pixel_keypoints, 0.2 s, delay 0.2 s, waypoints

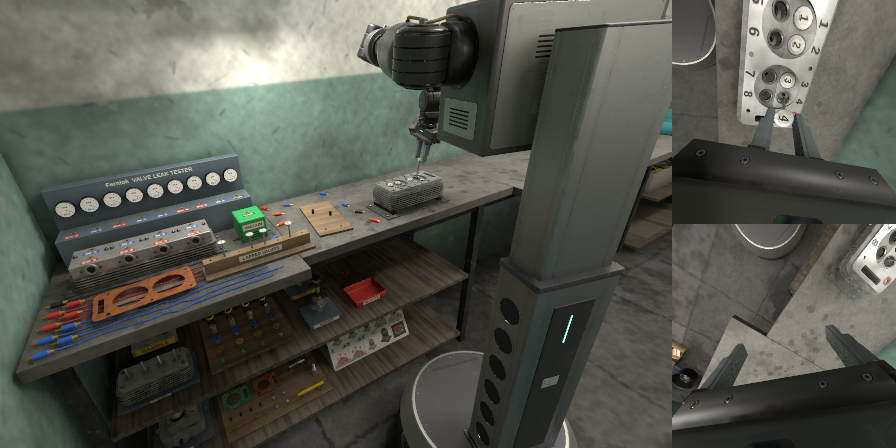R 588 -377 1184, 6 89 45, -97 -6 25, 110. L 316 -249 1255, -4 80 60, -49 -55 68, 26. Base. Camera 1341, -6 -89 -45

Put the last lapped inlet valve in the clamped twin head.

R670285499685339500645340499 L588362513580406504584409518 B500500500
